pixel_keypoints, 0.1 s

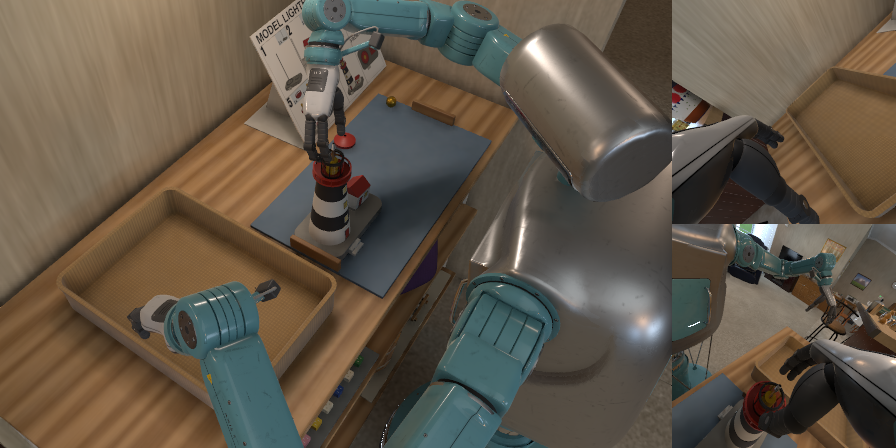R -6 -147 1045, 19 70 69, -39 70 -60, 62, tips 15 9 124, 21 85 125, 4 86 125. L -212 169 796, -4 64 77, 84 43 -32, 96, tips 15 12 123, 21 -106 124, 4 -106 125. Base. Camera 975, 4 -64 -77

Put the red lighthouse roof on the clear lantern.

R479277518501341519482384516t500496500i500504500m500502500 L330612500 B500500500
